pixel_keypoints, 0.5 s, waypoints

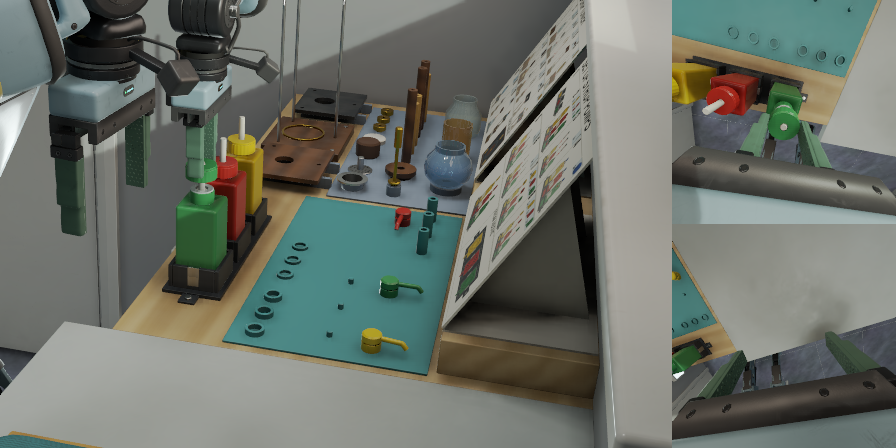R -213 -26 978, -7 90 42, -30 39 -87, 110. L -179 -84 1404, -6 90 43, -20 41 -89, 41. Base. Camera 717, 6 -90 -43

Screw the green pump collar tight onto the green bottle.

R268272500 L368289504361427507372406501 B500500500
